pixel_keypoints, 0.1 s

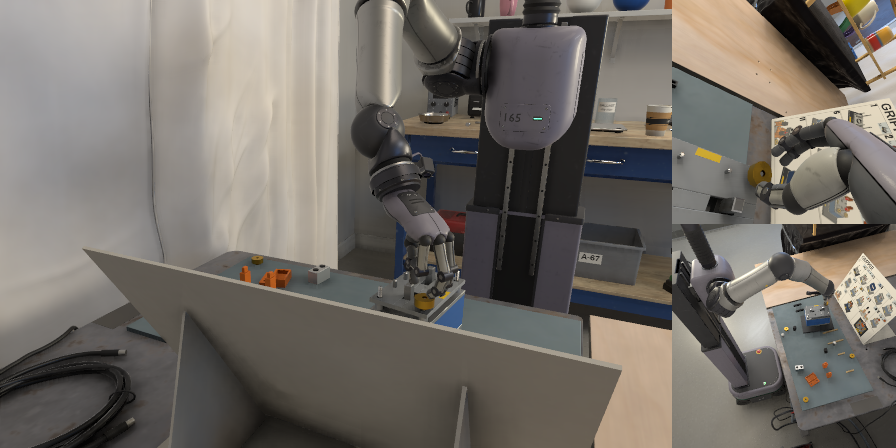R 112 72 601, -1 95 30, 50 26 -83, 29, tips 13 19 104, 20 60 106, 5 60 105, -8 34 55. Base. Camera 1146, 0 -95 -31

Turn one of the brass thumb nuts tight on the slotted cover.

R593451503570584489606596519t499500500i500500500m500500500r500500500 B500500500
